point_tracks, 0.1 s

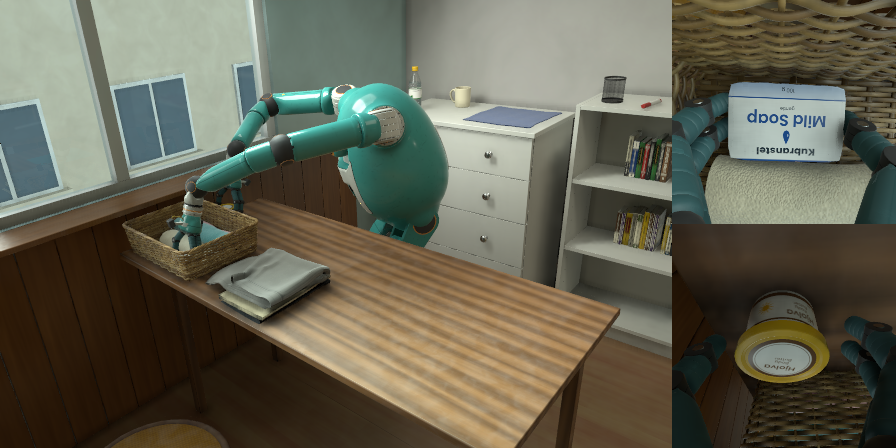R -415 -50 2077, -18 97 16, 73 24 -64, 101, tips 0 -60 145, 12 59 147, -12 59 147. L -481 113 1721, -21 97 12, -72 -24 65, 86, tips 0 54 145, 12 -50 147, -12 -49 147. Base. Camera 1557, -6 -91 -40
0: (231.1, 178.9, 2.059)
1: (216.9, 206.3, 2.116)
2: (236.0, 213.5, 2.039)
3: (0.000, -0.060, 0.145)
4: (0.012, 0.059, 0.147)
5: (-0.012, 0.059, 0.147)
10: (189.6, 221.9, 1.707)
11: (173.9, 254.2, 1.755)
12: (192.2, 263.5, 1.686)
13: (0.000, 0.054, 0.145)
14: (0.012, -0.050, 0.147)
15: (-0.012, -0.049, 0.147)
base: (0.000, 0.000, 0.000)

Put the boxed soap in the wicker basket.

0: (231.0, 178.8, 2.059)
1: (217.0, 206.3, 2.116)
2: (235.8, 213.3, 2.039)
3: (0.000, -0.056, 0.145)
4: (0.012, 0.057, 0.147)
5: (-0.012, 0.057, 0.147)
10: (189.6, 222.0, 1.707)
11: (175.2, 254.9, 1.750)
12: (190.8, 262.9, 1.691)
13: (0.000, 0.044, 0.145)
14: (0.012, -0.041, 0.147)
15: (-0.012, -0.041, 0.147)
